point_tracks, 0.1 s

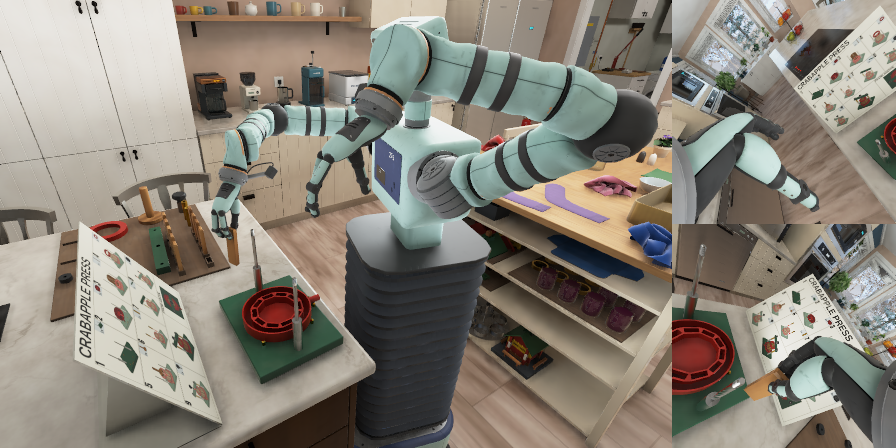R -244 20 839, 2 87 49, -43 45 -78, 4, tips 13 31 105, 18 48 106, 4 47 104. L 6 -38 519, -1 87 49, 78 -31 55, 81, tips 13 10 103, 18 -89 104, 3 -90 105. Base. Camera 644, 1 -87 -49
0: (220.6, 183.9, 0.780)
1: (233.0, 229.4, 0.848)
2: (226.1, 234.4, 0.829)
3: (0.013, 0.031, 0.105)
4: (0.018, 0.048, 0.106)
5: (0.004, 0.047, 0.104)
10: (340.2, 110.4, 0.460)
11: (365.0, 187.3, 0.546)
12: (310.4, 206.0, 0.491)
13: (0.013, 0.010, 0.103)
14: (0.018, -0.089, 0.104)
15: (0.003, -0.090, 0.105)
base: (0.000, 0.000, 0.000)

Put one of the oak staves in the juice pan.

0: (230.0, 186.6, 0.737)
1: (241.5, 234.7, 0.804)
2: (236.6, 239.3, 0.788)
3: (0.013, 0.050, 0.098)
4: (0.017, 0.040, 0.102)
5: (0.004, 0.037, 0.099)
10: (340.1, 110.4, 0.460)
11: (364.8, 187.4, 0.547)
12: (310.3, 206.1, 0.492)
